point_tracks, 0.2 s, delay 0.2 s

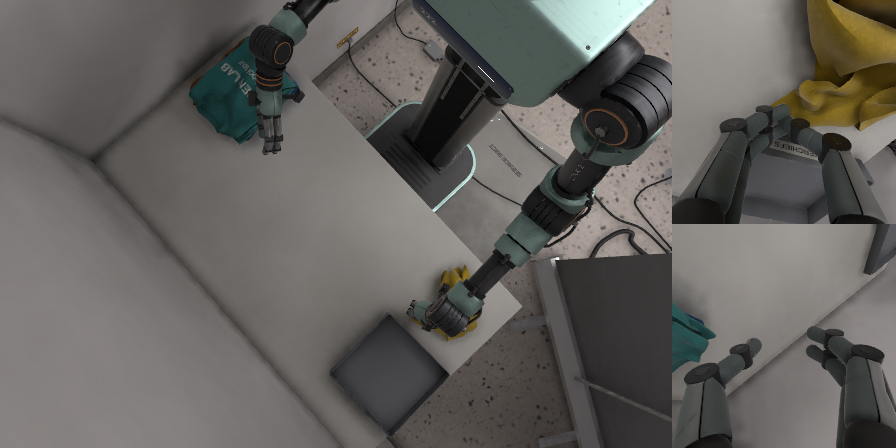R -168 -201 1142, -14 71 69, 38 68 -62, 50, tips 0 -34 145, 12 33 147, -12 33 146. L 225 242 1265, -9 18 98, 87 49 -1, 0, tips 0 2 143, 12 -2 146, -12 -2 145. Base. Camera 1322, 0 -10 -99
0: (267.5, 95.0, 1.059)
1: (261.2, 131.4, 1.164)
2: (269.5, 148.0, 1.120)
3: (0.000, -0.034, 0.145)
4: (0.012, 0.033, 0.147)
5: (-0.012, 0.033, 0.146)
10: (432.4, 314.2, 1.147)
11: (422.6, 315.5, 1.265)
12: (416.1, 311.8, 1.265)
13: (0.000, 0.002, 0.143)
14: (0.012, -0.002, 0.146)
15: (-0.012, -0.002, 0.145)
base: (0.000, 0.000, 0.000)

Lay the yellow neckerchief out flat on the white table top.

0: (267.5, 95.1, 1.059)
1: (261.2, 131.4, 1.164)
2: (269.5, 148.1, 1.120)
10: (433.6, 316.0, 1.143)
11: (429.1, 320.1, 1.261)
12: (411.6, 309.7, 1.261)
13: (0.000, 0.029, 0.145)
14: (0.012, -0.025, 0.147)
15: (-0.012, -0.027, 0.148)
